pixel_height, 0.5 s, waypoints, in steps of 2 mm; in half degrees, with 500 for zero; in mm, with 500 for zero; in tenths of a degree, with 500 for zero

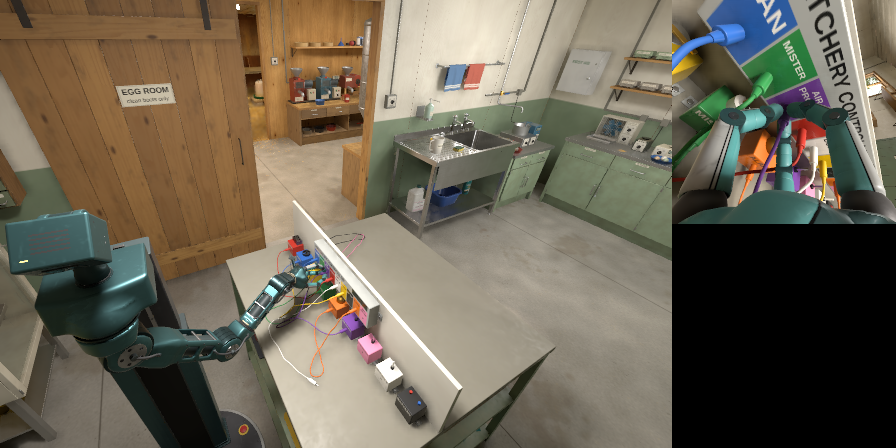R -29 923 987, 85 21 48, 52 -49 -70, 7, tips 0 -10 150, 11 7 150, -11 6 151. Base. Camera 1943, 2 56 83, 100 -3 0

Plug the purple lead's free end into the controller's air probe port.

R322272510500500500523t500486504i507504502m490506502 B500500500
